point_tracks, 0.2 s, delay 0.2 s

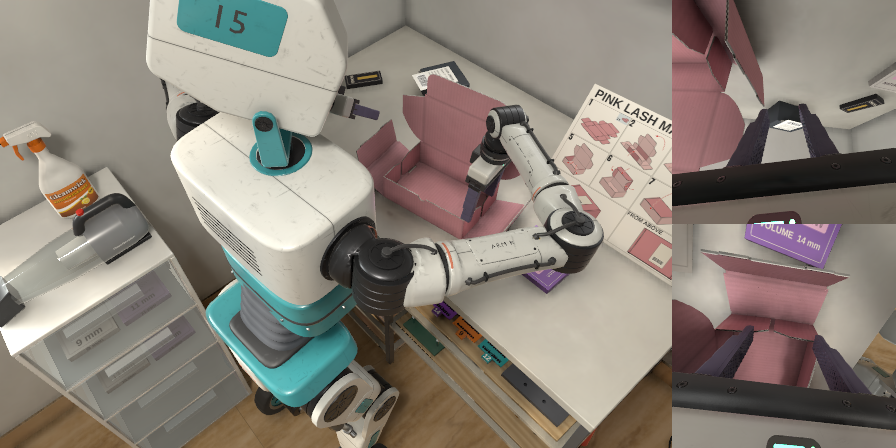R 334 -49 1272, 0 58 81, -65 62 -44, 90. L 79 -291 1414, 63 1 77, -72 -34 60, 45. Base. Camera 1081, -9 -61 -78
0: (489.2, 168.0, 1.174)
1: (489.8, 188.3, 1.296)
2: (464.6, 216.4, 1.247)
10: (336.3, 103.1, 1.321)
11: (356.0, 108.6, 1.433)
12: (375.0, 114.2, 1.394)
base: (0.000, 0.000, 0.000)

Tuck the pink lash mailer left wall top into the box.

0: (488.6, 171.2, 1.183)
1: (489.3, 190.9, 1.305)
2: (464.0, 219.0, 1.257)
10: (337.7, 123.3, 1.393)
11: (358.5, 120.0, 1.499)
12: (376.6, 125.3, 1.459)
